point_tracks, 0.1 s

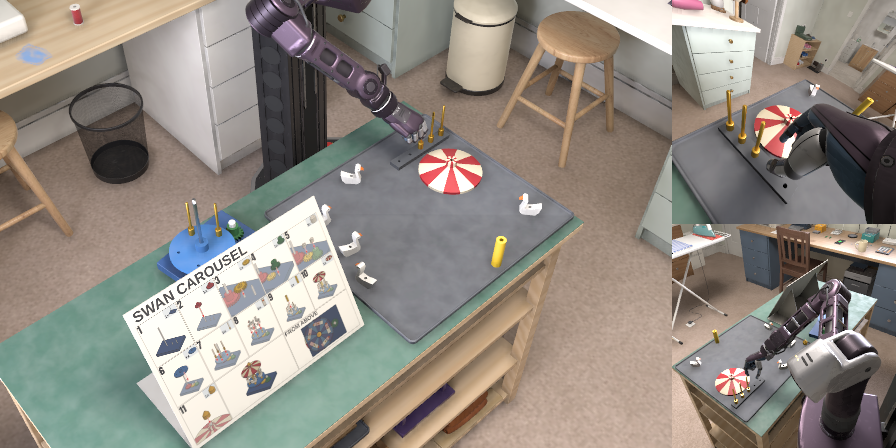R 182 -215 1975, 18 39 90, 87 37 -33, 16, tips 13 19 105, 13 60 105, 6 36 62, -8 34 55, -18 33 50. Base. Camera 2197, 0 -68 -74
0: (406.7, 106.2, 1.867)
1: (405.0, 129.7, 1.981)
2: (418.9, 134.8, 1.969)
3: (0.013, 0.019, 0.105)
4: (0.013, 0.060, 0.105)
5: (0.006, 0.036, 0.062)
6: (-0.008, 0.034, 0.055)
7: (-0.018, 0.033, 0.050)
base: (0.000, 0.000, 0.000)

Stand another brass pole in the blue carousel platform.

0: (413.7, 109.0, 1.883)
1: (411.4, 132.1, 1.997)
2: (425.3, 137.0, 1.985)
3: (0.013, 0.018, 0.105)
4: (0.013, 0.059, 0.105)
